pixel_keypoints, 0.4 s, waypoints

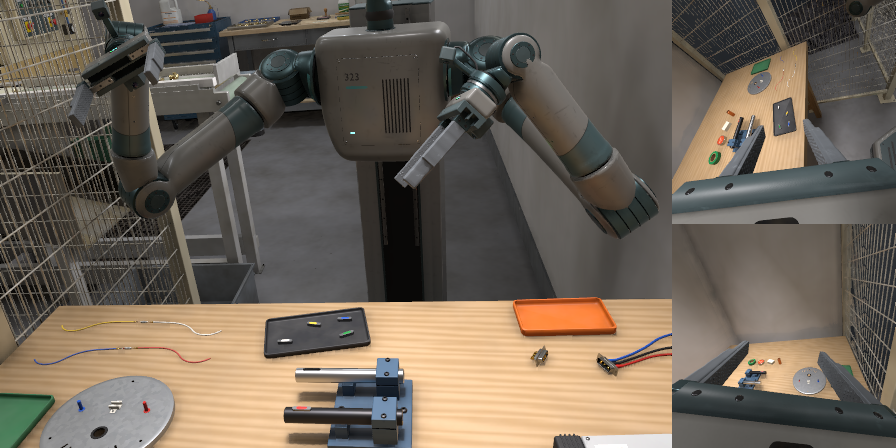R -348 -199 891, 20 59 -78, -88 46 12, 128. L 119 -75 934, -65 76 3, -6 -9 99, 71. Camera 561, -10 -90 -43

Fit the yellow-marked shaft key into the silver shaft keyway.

R286267500318275500240343500 L522444504506546497495548515
